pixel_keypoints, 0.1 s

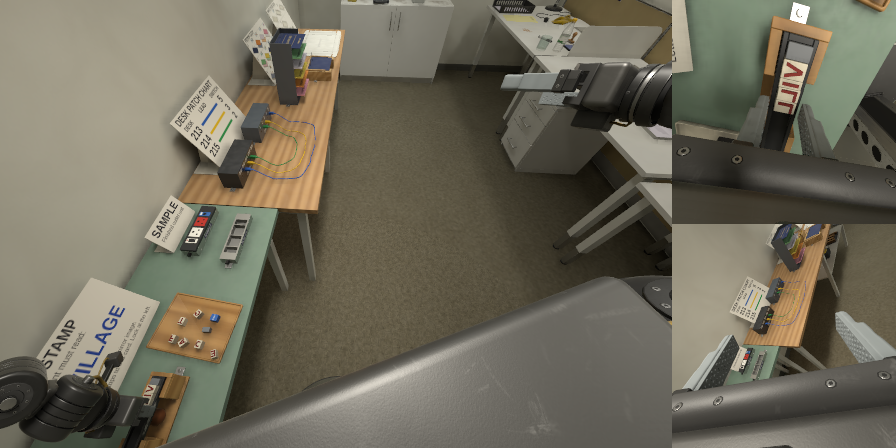R 314 -213 415, -46 -43 78, 87 -5 49, 110. L -451 429 595, 0 61 80, 100 6 -5, 34. Camera 844, 0 -60 -80

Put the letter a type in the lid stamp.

R794305500672287500712312500 L265773480314774489290771485
